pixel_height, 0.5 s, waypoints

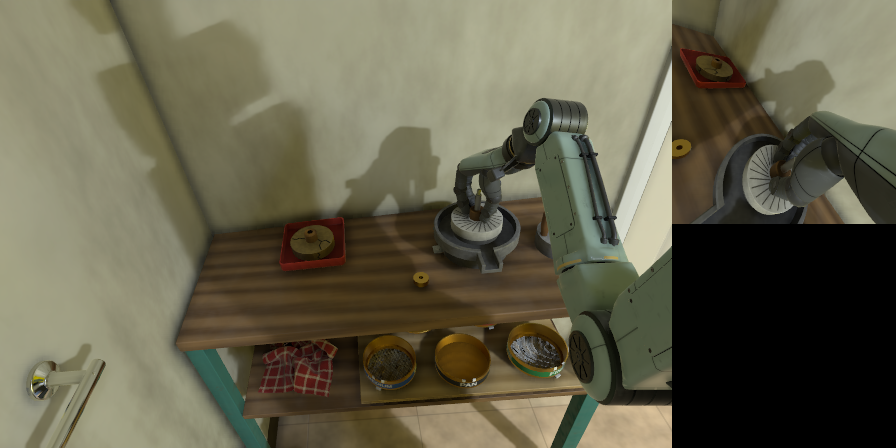R 218 542 680, 0 100 0, -44 0 90, 23, tips 20 33 149, 31 74 151, 8 76 149, -13 52 67. Base. Camera 647, -9 62 78, 99 14 0

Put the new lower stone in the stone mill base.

R477193143500500500520t499490499i499514499m500512500r500498507 B500500500
